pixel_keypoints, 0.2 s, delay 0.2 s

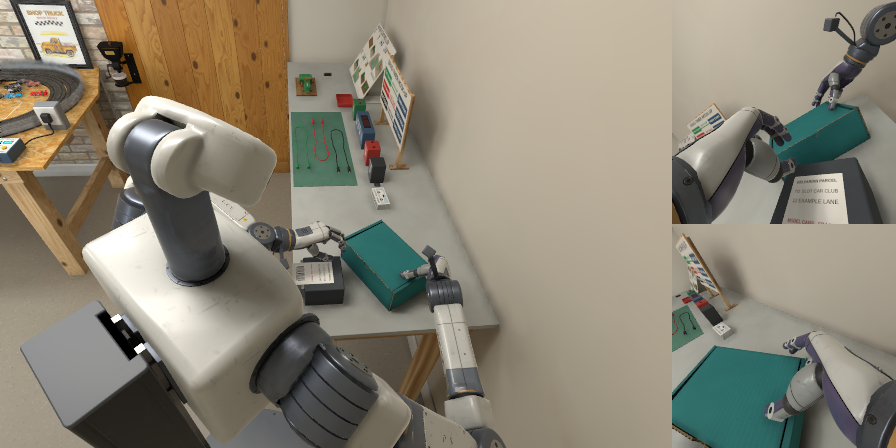R 230 119 1054, -48 4 88, 81 -36 46, 95, tips 13 -5 123, 24 105 125, 6 104 126, -10 40 66, -22 39 60. L -1 79 1039, 56 50 66, -74 66 12, 26, tips 15 -26 125, 23 -67 125, 6 -67 125, -10 -41 65, -21 -39 60. Base. Camera 915, 5 -71 -71

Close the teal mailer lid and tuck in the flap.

R617557481569572480598542485t500499500i500500500m500500500r501501500l500500500 L441500525465536522479518513t500500500i500500500m500500500r500500501l500500500 B500500500
